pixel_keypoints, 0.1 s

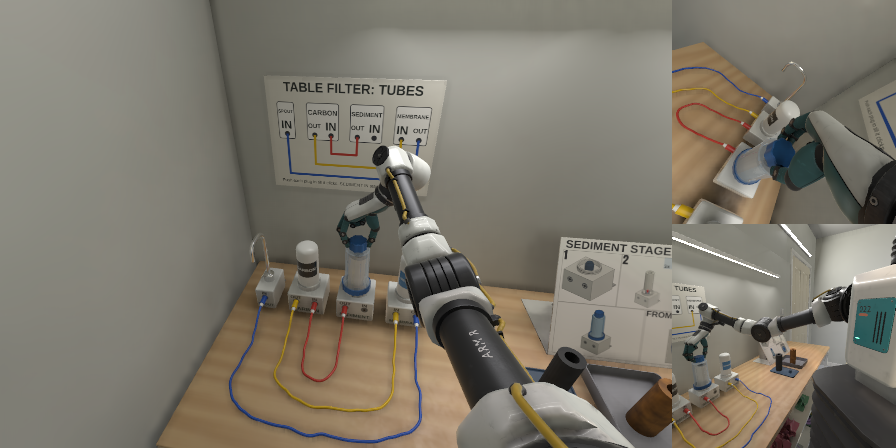R 58 46 814, -1 83 55, -99 -9 12, 36, tips 15 22 124, 24 73 125, 6 73 125, -10 43 56, -22 42 51. Base. Head -36 33. Camera 725, 0 -83 -55

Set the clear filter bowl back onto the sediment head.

R524466501529528502513526500t504534488i498481495m500483494r500500500l500500500 B500500500
